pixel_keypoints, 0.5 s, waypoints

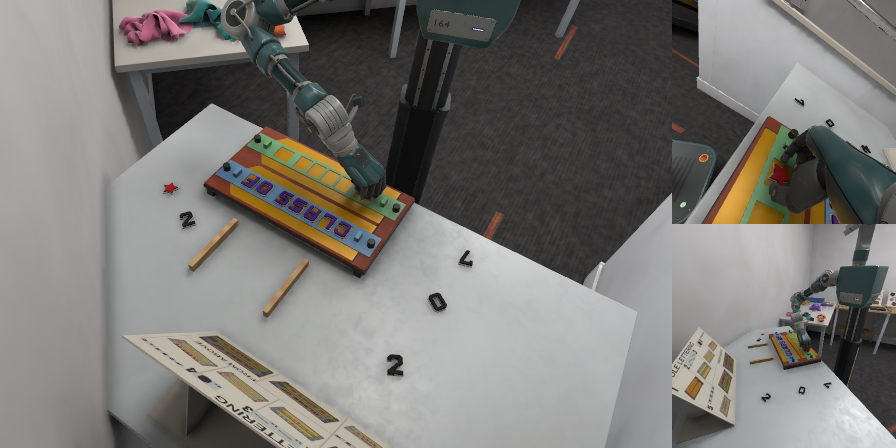R 74 -84 1160, -1 54 84, 83 47 -29, 18, tips 16 23 124, 15 71 125, 7 43 73, -10 40 65, -21 39 59. Base. Camera 886, 6 -60 -79

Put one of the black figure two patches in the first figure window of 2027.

R535390481522433485540447481t500491500i500508500m500500500r500501501l501500501
